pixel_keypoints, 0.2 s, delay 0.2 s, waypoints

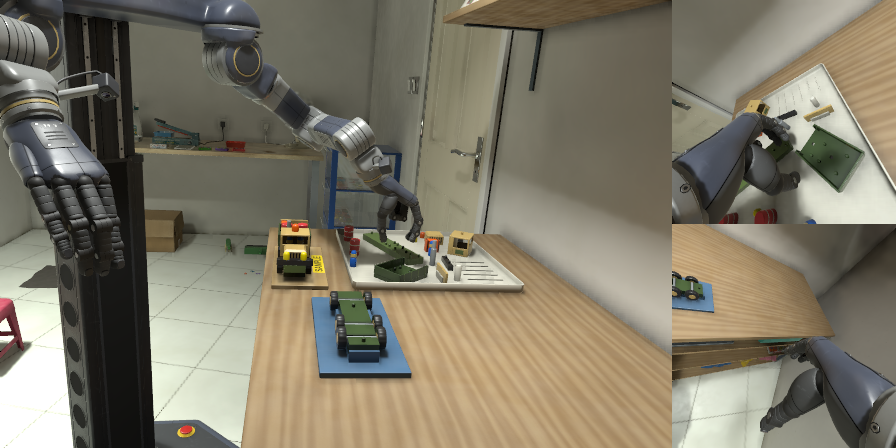R -280 24 545, -6 96 27, 80 21 -57, 96, tips 15 -12 123, 21 106 124, 4 106 125, -13 107 122, -28 104 102. L 135 26 1086, -6 96 26, -94 3 -34, 51, tips 15 -14 124, 23 -80 126, 6 -80 125, -10 -40 66, -22 -39 60. Base. Camera 387, 6 -96 -27

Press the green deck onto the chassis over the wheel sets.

R239369499 L564431555545509552574506556t500501500i500500500m500500500r501500499l501500499 B500500500
